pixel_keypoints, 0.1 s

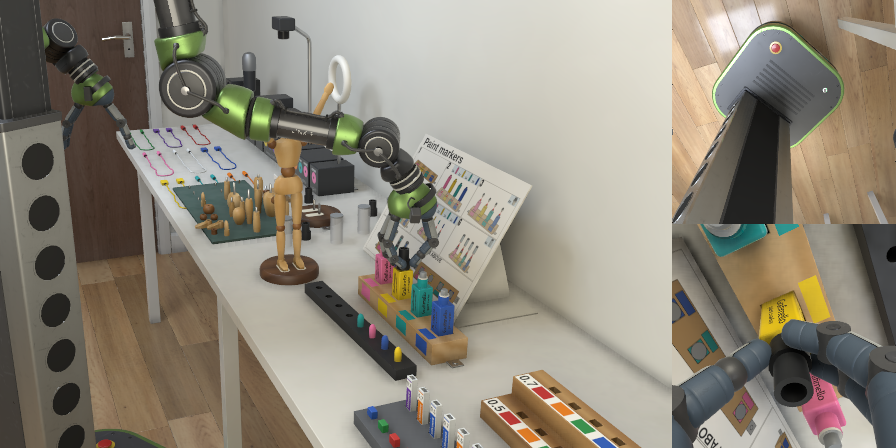R 131 67 1526, -7 94 34, -99 -4 -10, 13, tips 0 -16 144, 12 8 144, -12 21 147. L -536 -183 1825, -1 94 34, 100 1 1, 126, tips 0 75 145, 12 -74 147, -12 -74 147. Base. Camera 697, 1 -94 -34

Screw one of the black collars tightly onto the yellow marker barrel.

R575462501578552501558551501t500497500i500503500m500502500 L257298500294378500230377500 B500500500
